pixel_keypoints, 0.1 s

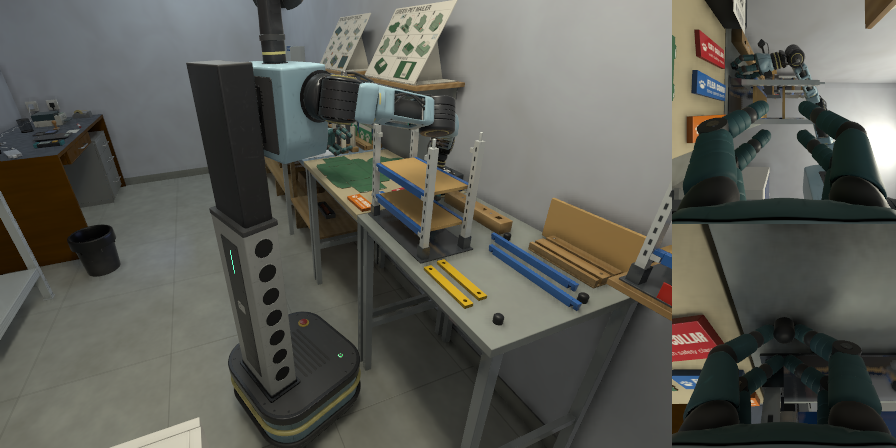R 319 -77 1292, -21 90 37, 36 43 -83, 16, tips 19 -16 131, 19 16 131, -19 7 128, -19 -8 128. L 42 -323 1402, 77 28 -58, -4 -88 -47, 30, tips 18 23 131, 19 -24 131, -19 -23 131, -19 23 131. Base. Camera 1350, -3 -88 -47

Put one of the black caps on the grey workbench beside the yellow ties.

R597414496585460491588464501t500511496i500484494m500494498r500505498 L487371500509366498510388502t500500500i500500500m500500500r500501500
